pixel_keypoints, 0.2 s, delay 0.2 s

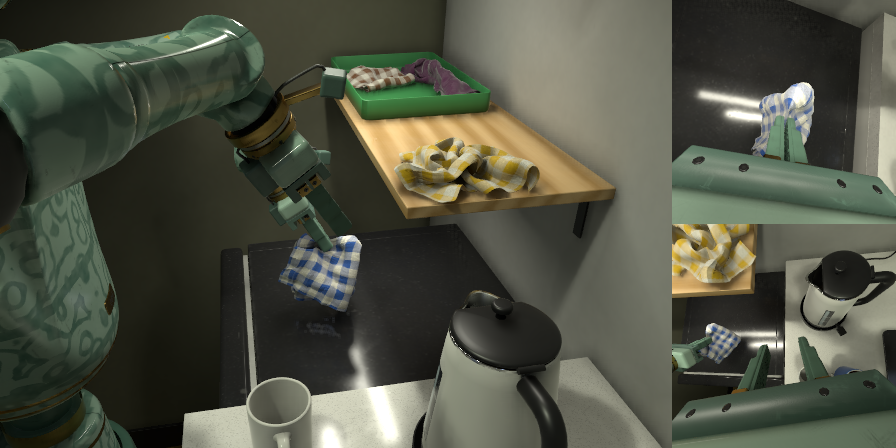R -5 -12 644, 51 64 58, 37 45 -81, 40. L -20 34 1022, 53 75 39, 12 39 -91, 3. Base. Camera 679, -1 -87 -48

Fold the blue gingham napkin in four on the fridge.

R434369500 L453454538489537513489534509 B500500500
